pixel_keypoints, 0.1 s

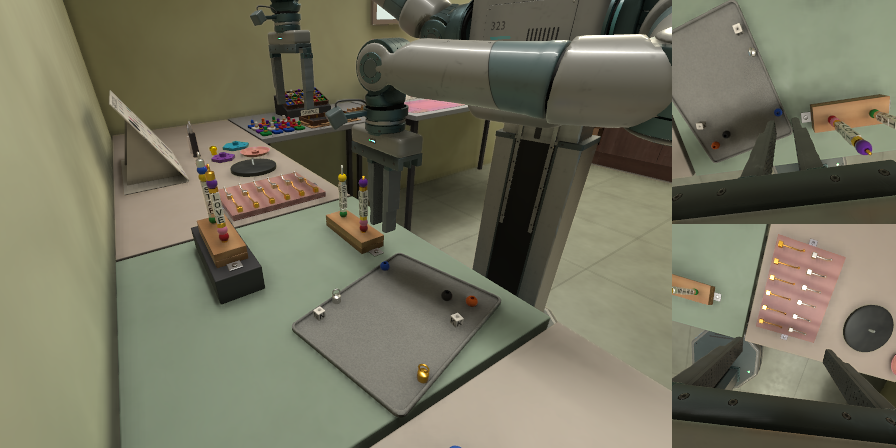R -112 -328 922, 4 88 47, -62 -35 70, 128. L 85 -6 627, 4 88 48, -50 -39 77, 26. Base. Camera 400, -4 -88 -47

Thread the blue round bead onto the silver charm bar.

R453243500 L550440523541522520555537521 B500500500
